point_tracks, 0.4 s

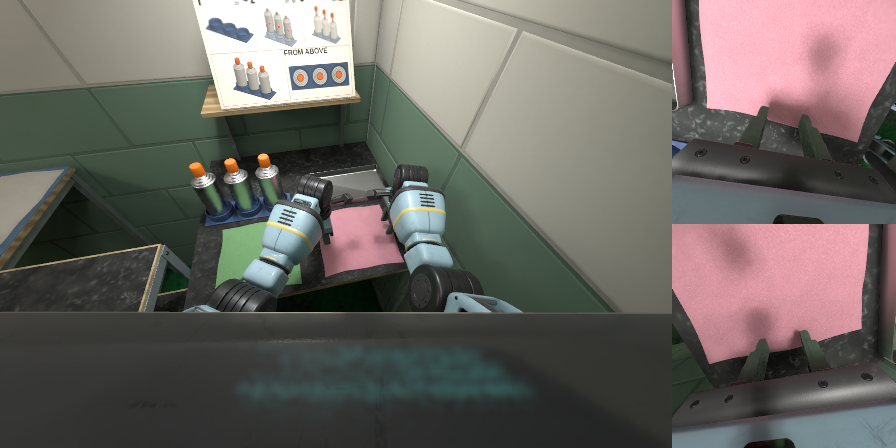R 170 2 770, -11 58 81, -20 -81 55, 44. L -33 34 743, 9 55 83, 19 81 -55, 44. Base. Camera 637, 0 -63 -78
0: (397.9, 199.7, 0.673)
1: (389.1, 231.5, 0.752)
2: (383.0, 215.9, 0.788)
10: (319.3, 211.4, 0.644)
11: (326.4, 241.9, 0.726)
12: (323.1, 225.4, 0.761)
base: (0.000, 0.000, 0.000)

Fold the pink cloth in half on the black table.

0: (397.0, 200.3, 0.680)
1: (388.6, 232.1, 0.758)
2: (382.6, 216.7, 0.794)
10: (319.6, 212.2, 0.652)
11: (326.5, 242.8, 0.732)
12: (323.2, 226.5, 0.768)
